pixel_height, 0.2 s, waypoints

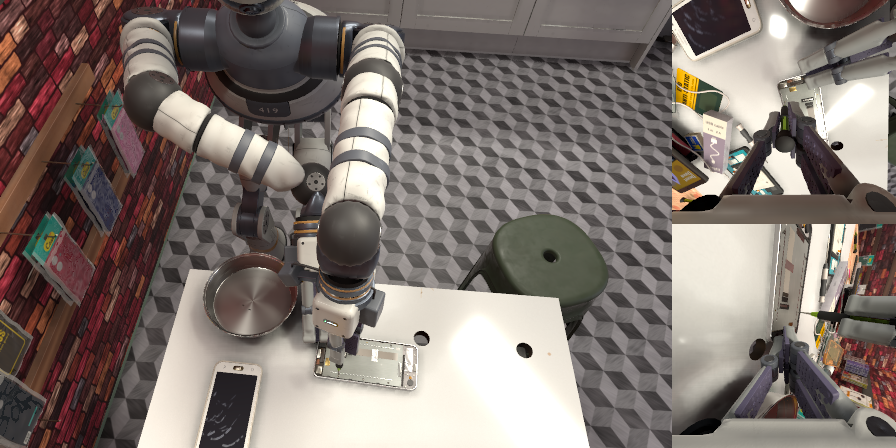R -15 722 314, 5 55 -83, 4 -83 -55, 0. L 19 654 261, -2 99 -15, 39 14 91, 10. Camera 745, 2 81 59, 100 -2 0

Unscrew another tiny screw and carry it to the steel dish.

R316332019501500500500 L339347090499558492490
